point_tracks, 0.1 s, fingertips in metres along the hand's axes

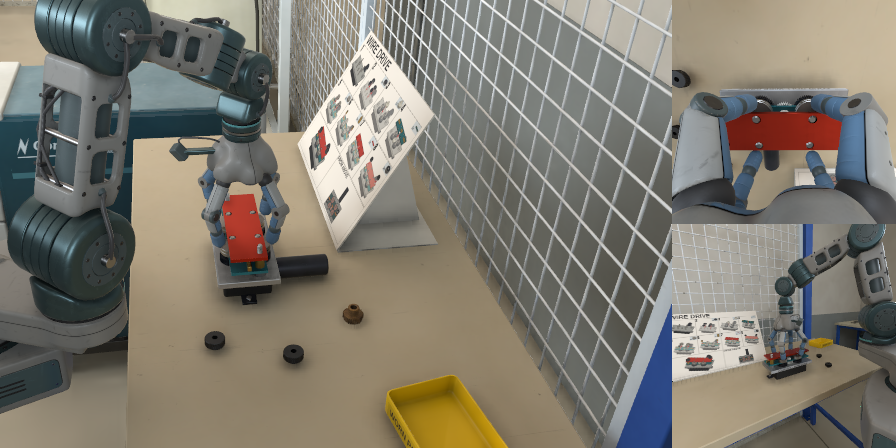R -154 -4 1229, -6 84 54, 55 -43 72, 100, tips 0 -59 157, 59 0 157, 0 60 157, -59 0 157. Base. Camera 773, 6 -84 -54
0: (241.1, 156.2, 1.163)
1: (218.0, 236.6, 1.186)
2: (264.3, 205.6, 1.272)
3 thumb: (0.000, -0.059, 0.157)
4 index: (0.059, 0.000, 0.157)
5 middle: (0.000, 0.060, 0.157)
6 ring: (-0.059, 0.000, 0.157)
base: (0.000, 0.000, 0.000)

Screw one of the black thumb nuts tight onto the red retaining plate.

0: (241.3, 145.4, 1.151)
1: (222.7, 223.9, 1.181)
2: (260.5, 198.7, 1.252)
3 thumb: (0.000, -0.047, 0.157)
4 index: (0.047, 0.000, 0.157)
5 middle: (0.000, 0.048, 0.157)
6 ring: (-0.047, 0.000, 0.157)
